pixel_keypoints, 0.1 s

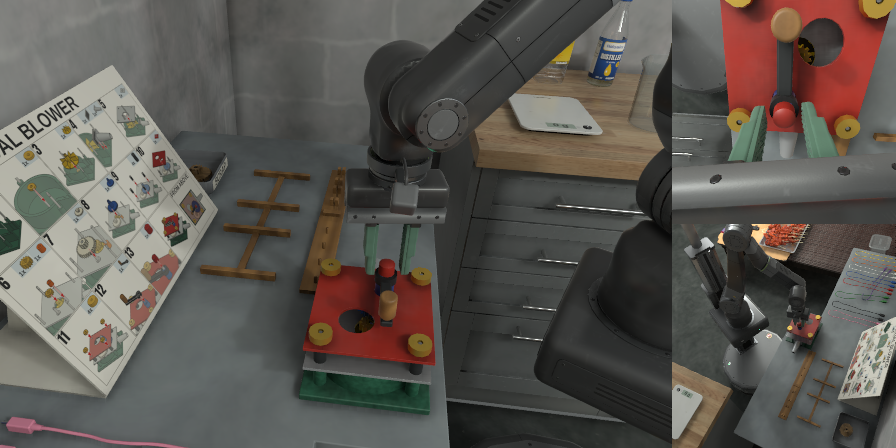R 64 48 625, -3 83 56, -100 0 -5, 32. Base. Camera 514, 3 -83 -55

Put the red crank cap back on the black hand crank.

R559428499579555500520555498 B500500500
